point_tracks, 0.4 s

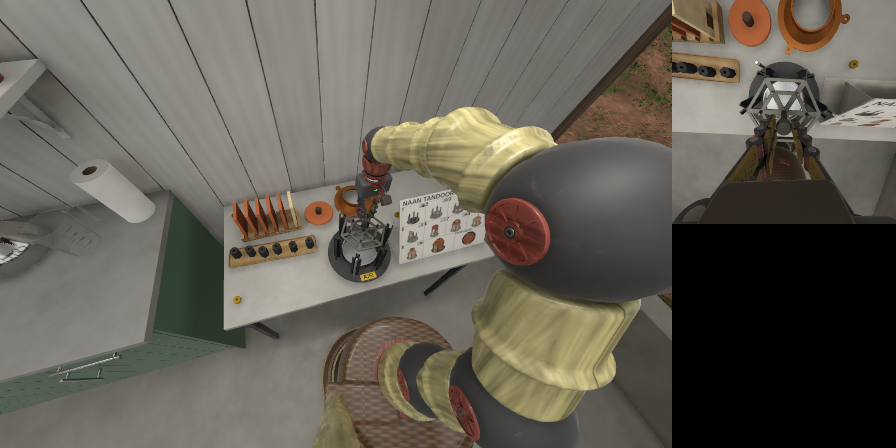R 104 -33 757, 0 55 84, 94 -29 19, 25. Base. Camera 922, 0 -54 -84
0: (370.6, 189.3, 0.657)
1: (359.8, 215.0, 0.753)
2: (371.8, 211.3, 0.762)
base: (0.000, 0.000, 0.000)

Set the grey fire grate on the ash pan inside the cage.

0: (368.0, 202.4, 0.709)
1: (359.7, 224.5, 0.806)
2: (368.0, 221.8, 0.813)
